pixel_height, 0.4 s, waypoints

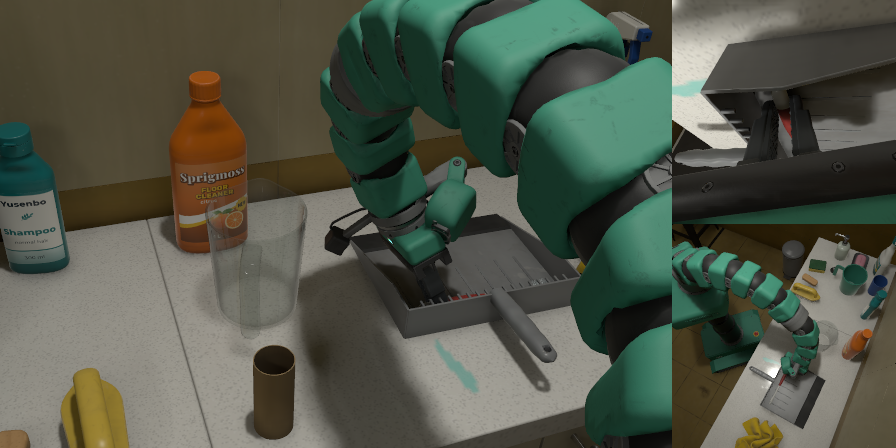R 161 651 752, 43 90 -9, -30 23 92, 13. Camera 676, 3 58 81, 100 -5 0

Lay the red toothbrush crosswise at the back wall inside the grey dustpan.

R434298023500500500487
